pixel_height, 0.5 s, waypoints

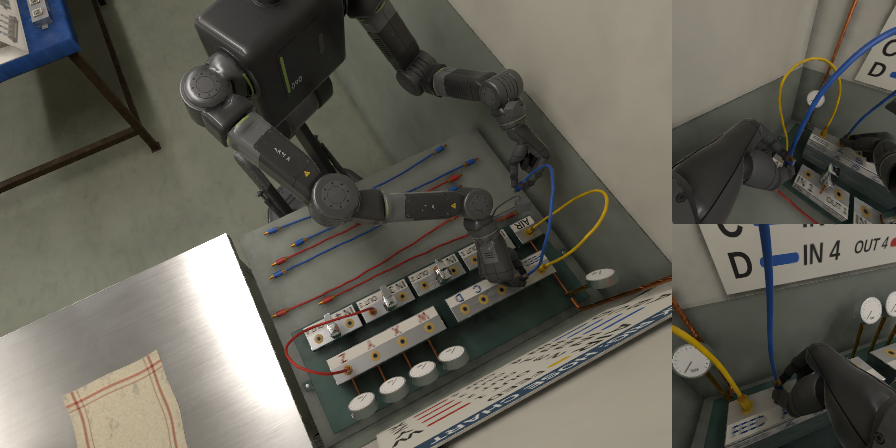R 366 939 233, 68 72 -15, -16 -6 -99, 2, tips 17 35 124, 17 58 125, 7 45 63, -10 44 55, -22 42 50. L 379 882 445, -20 72 -67, -96 -1 28, 1, tips 15 -37 125, 16 -60 126, 7 -45 63, -10 -43 56, -22 -42 51. Base. Camera 1076, -6 93 37, 100 7 0

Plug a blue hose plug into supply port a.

R520276133500500501498t503535483i506465480m500500500r500500500l501500500 L519183194500500500499t503482494i503518493m500501501r500500500l501500500 B500500500
